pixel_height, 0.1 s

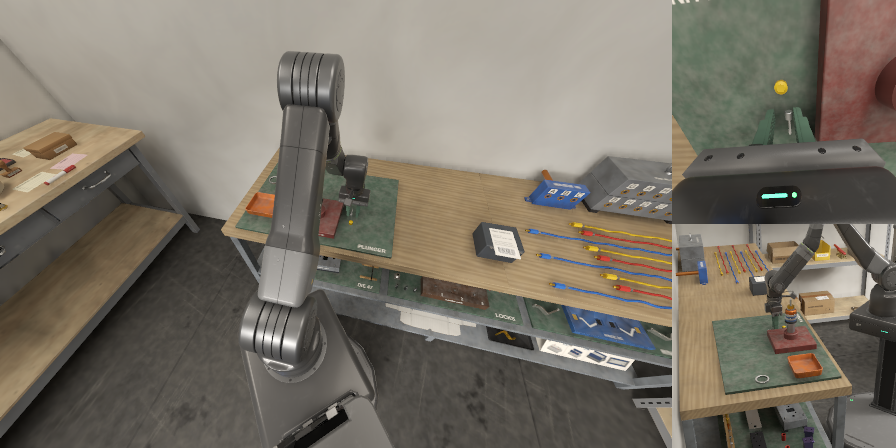R 68 677 611, 0 100 0, -97 0 23, 26. Base. Camera 708, 0 77 63, 100 0 0

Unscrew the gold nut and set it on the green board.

R350206067500500500516 B500500500
